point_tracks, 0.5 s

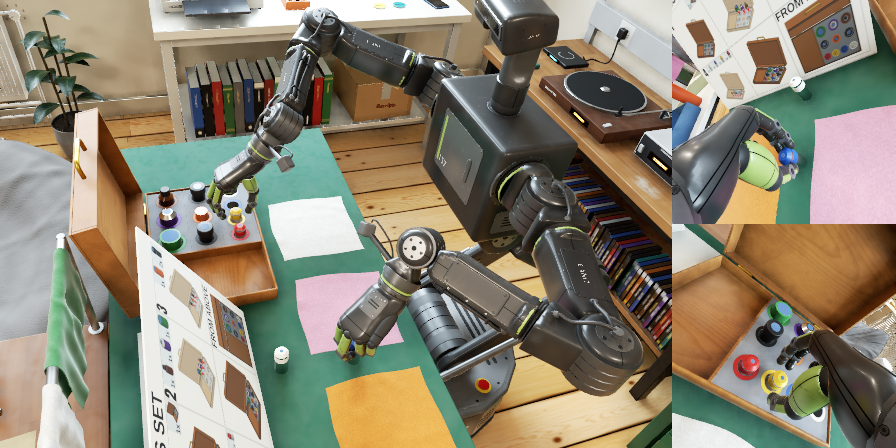R -217 -30 1169, -9 75 65, -95 14 -29, 41, tips 15 19 124, 24 74 125, 6 75 125, -10 40 66, -22 39 59. L 32 213 952, -9 72 69, 74 -42 53, 17, tips 14 -28 124, 24 -59 125, 6 -60 125, -10 -43 56, -22 -42 51. Base. Camera 1635, 8 -72 -69
0: (232.4, 163.2, 1.090)
1: (248.3, 207.2, 1.177)
2: (220.2, 210.9, 1.160)
3: (0.015, 0.019, 0.124)
4: (0.024, 0.074, 0.125)
5: (0.006, 0.075, 0.125)
6: (-0.010, 0.040, 0.066)
7: (-0.022, 0.039, 0.059)
10: (361.3, 302.4, 0.869)
11: (360.7, 338.9, 0.961)
12: (345.6, 350.2, 0.942)
13: (0.014, -0.028, 0.124)
14: (0.024, -0.059, 0.125)
15: (0.006, -0.060, 0.125)
16: (-0.010, -0.043, 0.056)
17: (-0.022, -0.042, 0.051)
base: (0.000, 0.000, 0.000)

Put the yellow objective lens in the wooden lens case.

0: (231.0, 141.6, 1.060)
1: (247.4, 188.5, 1.147)
2: (218.6, 191.9, 1.129)
10: (363.0, 273.3, 0.829)
11: (358.9, 316.6, 0.918)
12: (349.6, 323.3, 0.906)
13: (0.016, -0.039, 0.122)
14: (0.022, -0.053, 0.124)
15: (0.006, -0.055, 0.123)
16: (-0.011, -0.042, 0.056)
17: (-0.021, -0.041, 0.052)
